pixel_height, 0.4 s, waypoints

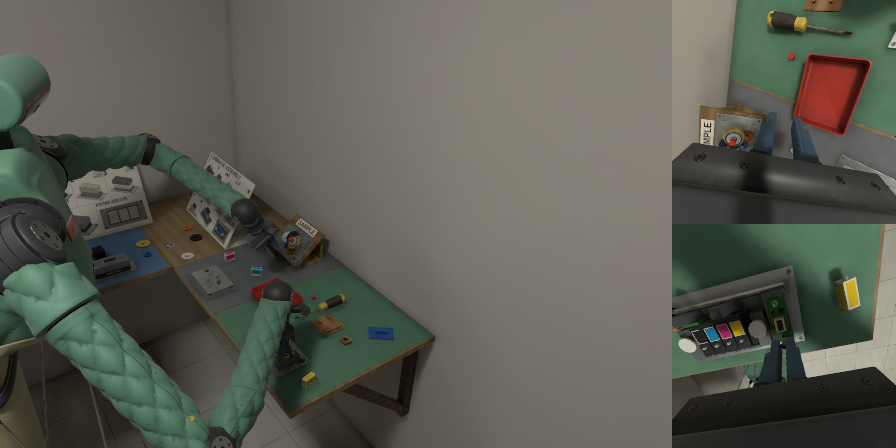R -125 1106 1171, 0 100 0, 59 0 -81, 8. L -173 1001 1555, 45 87 19, -69 48 -54, 22. Base. Camera 1177, 2 49 87, 100 -4 0

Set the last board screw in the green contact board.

R278353060500500500492 L274251176500500500500
